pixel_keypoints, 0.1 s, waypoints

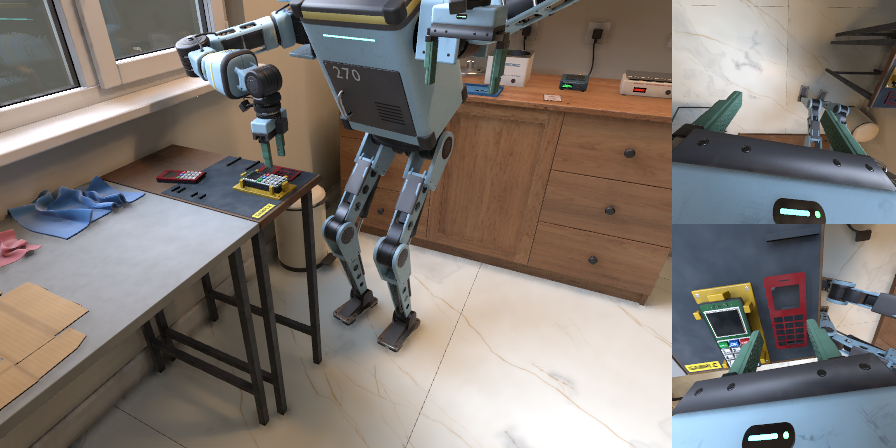R -167 -183 1209, 6 82 57, 37 -55 75, 62. L 219 -250 773, 3 85 52, -76 -32 57, 110. Base. Camera 1288, -3 -85 -52

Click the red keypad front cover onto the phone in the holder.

R433337504431409505446390503 L632174501591279500658295501 B500500500
